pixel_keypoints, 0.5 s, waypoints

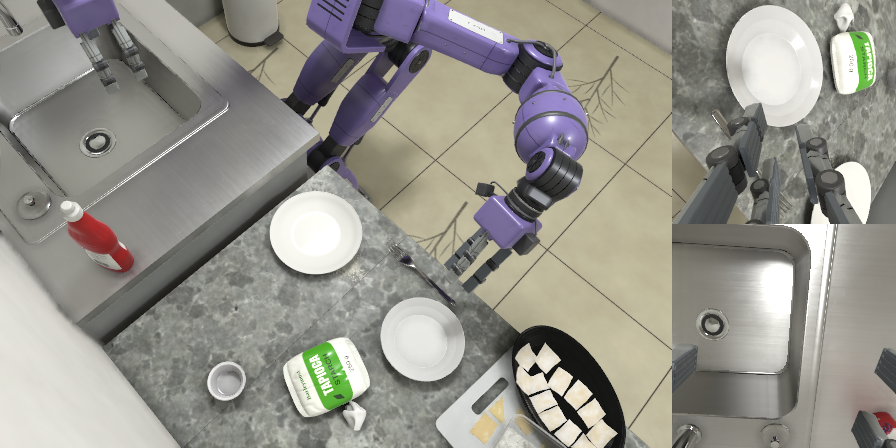R -411 -299 958, -3 45 89, 58 73 -35, 128. L 231 91 984, -51 71 49, -67 3 -74, 22. Camera 1044, 3 -44 -90

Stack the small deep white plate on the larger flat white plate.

R249174500258218500293293500 L675537550630605536636598540
